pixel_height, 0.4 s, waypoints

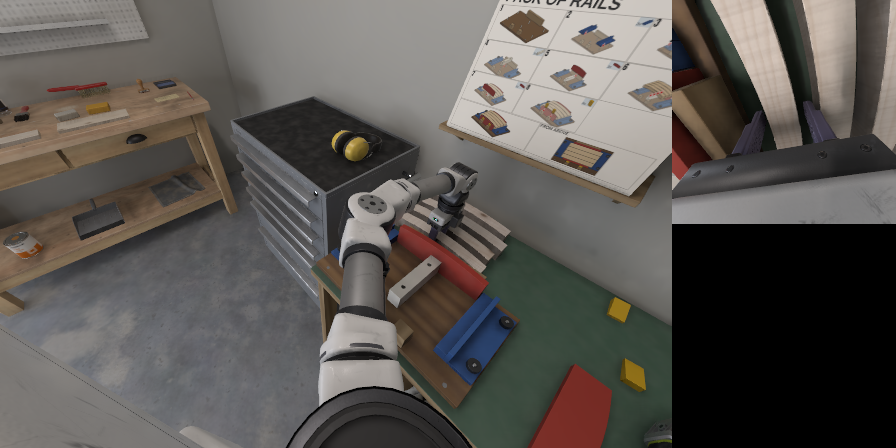R 326 625 572, 0 100 -1, 77 1 64, 54. Base. Head 22 45. Camera 662, 0 71 71, 100 0 0

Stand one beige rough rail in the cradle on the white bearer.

R436235037500500500447 B500500500 E500500
